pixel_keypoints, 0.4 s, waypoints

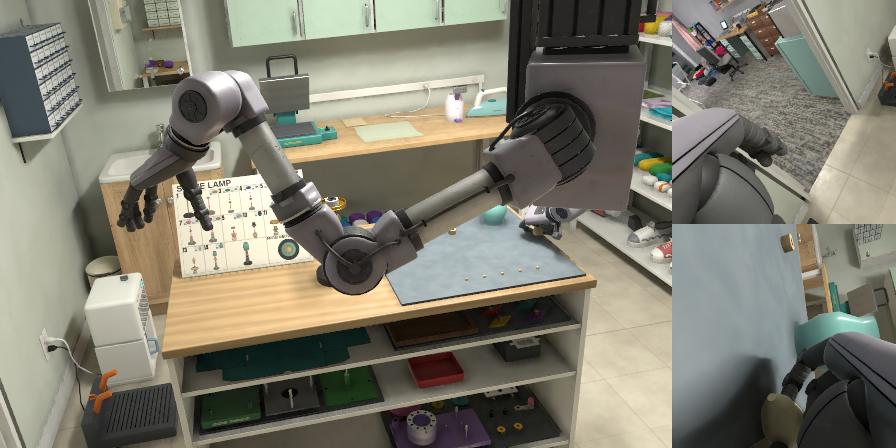R 663 25 1992, 34 47 81, -81 -29 51, 16, tips 15 23 108, 23 65 109, 5 44 71, -11 40 63, -27 38 56. L -256 -5 961, 8 91 41, 94 7 -34, 96, tips 15 12 123, 26 -105 124, 5 -106 125, -16 -106 122, -40 -102 103. Base. Camera 901, -8 -91 -41

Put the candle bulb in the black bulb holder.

R697475496703504498695501495t500501499i499496499m500500496r500500496l500501497 L324386500 B500500500
